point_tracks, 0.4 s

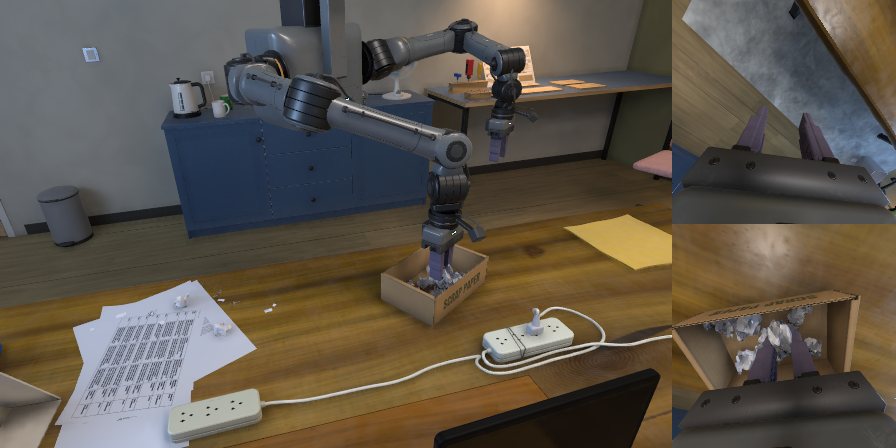R 238 107 966, 4 89 45, -70 35 -62, 23. L 526 -224 1375, 4 89 45, -65 37 -67, 45. Base. Camera 624, -4 -89 -45
0: (443.0, 223.2, 0.911)
1: (444.1, 266.0, 0.979)
2: (433.9, 273.8, 0.953)
10: (501.6, 117.4, 1.321)
11: (492.6, 157.0, 1.353)
12: (500.5, 151.8, 1.397)
base: (0.000, 0.000, 0.000)

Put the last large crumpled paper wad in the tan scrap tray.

0: (442.1, 240.5, 0.922)
1: (440.9, 283.8, 0.982)
2: (436.1, 287.7, 0.970)
10: (501.3, 117.5, 1.321)
11: (492.3, 157.2, 1.353)
12: (500.2, 151.9, 1.397)
